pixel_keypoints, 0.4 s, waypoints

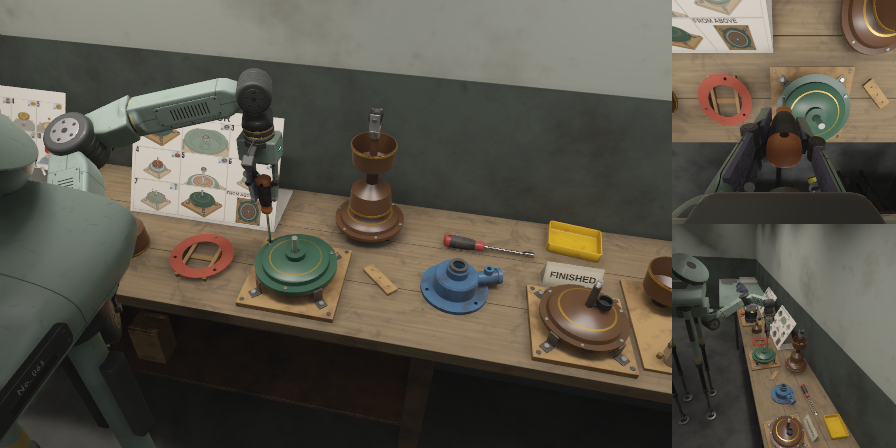R -160 -73 1177, -1 76 65, 98 15 -16, 31. Base. Camera 934, 1 -76 -65

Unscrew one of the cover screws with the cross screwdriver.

R425384503422457490437446515 B500500500
